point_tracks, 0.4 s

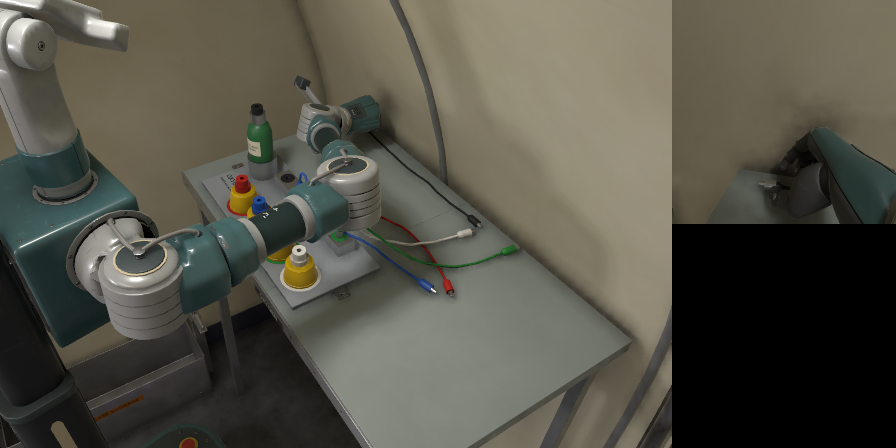R 60 -246 1388, 9 11 99, 87 -50 -3, 13, tips 15 27 124, 15 66 126, 7 43 74, -10 40 66, -21 39 60. Base. Camera 794, 0 -74 -67
0: (358.1, 102.4, 1.269)
1: (354.6, 121.6, 1.388)
2: (366.8, 114.6, 1.388)
3: (0.015, 0.027, 0.124)
4: (0.015, 0.066, 0.126)
5: (0.007, 0.043, 0.074)
6: (-0.010, 0.040, 0.066)
7: (-0.021, 0.039, 0.060)
base: (0.000, 0.000, 0.000)

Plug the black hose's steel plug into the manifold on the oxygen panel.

0: (357.0, 107.8, 1.298)
1: (356.3, 126.5, 1.417)
2: (368.6, 120.2, 1.414)
6: (-0.010, 0.040, 0.065)
